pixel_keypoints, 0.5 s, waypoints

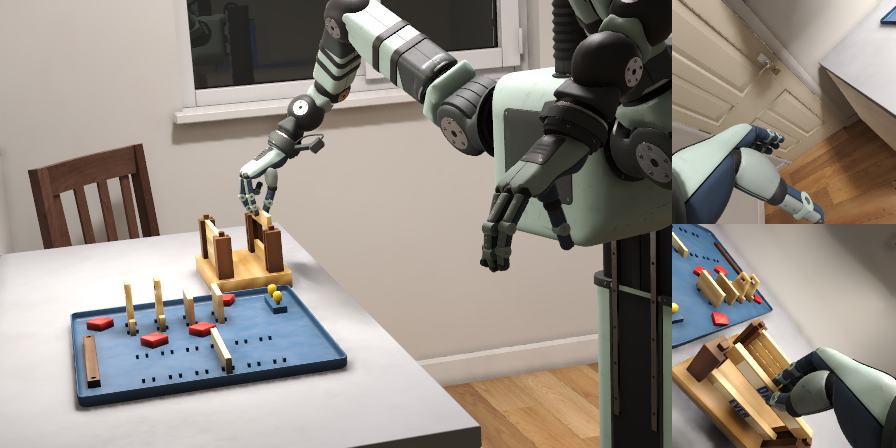R -143 -28 2100, 1 98 17, -96 6 -29, 5, tips 12 29 105, 18 47 106, 2 46 106, -8 34 56. L 196 26 1137, 7 97 22, 86 -17 48, 81, tips 13 10 103, 18 -89 104, 3 -89 105, -11 -90 102. Base. Camera 554, -7 -97 -22

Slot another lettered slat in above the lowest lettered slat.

R422384500428478500419479501t499510497i500496499m501494497r500500499 L687361500 B500500500
